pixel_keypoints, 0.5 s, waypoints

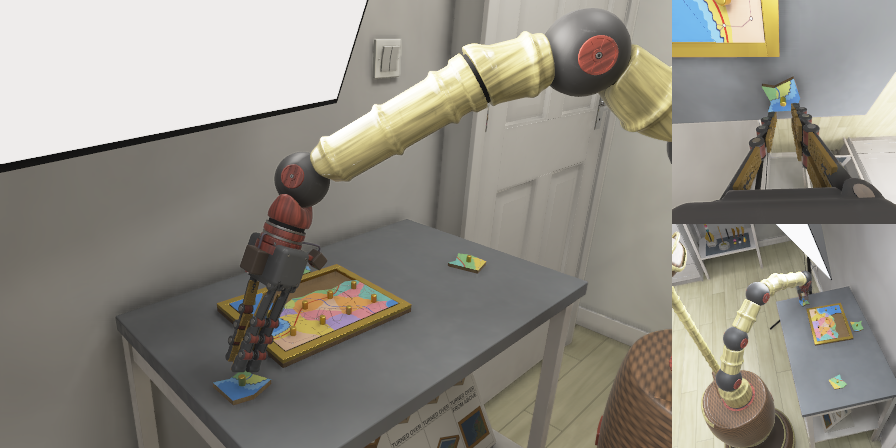R -142 195 796, -33 94 6, 66 28 -70, 24. Base. Camera 529, 1 -94 -35

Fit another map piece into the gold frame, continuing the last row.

R432603510399703510415722510 B500500500
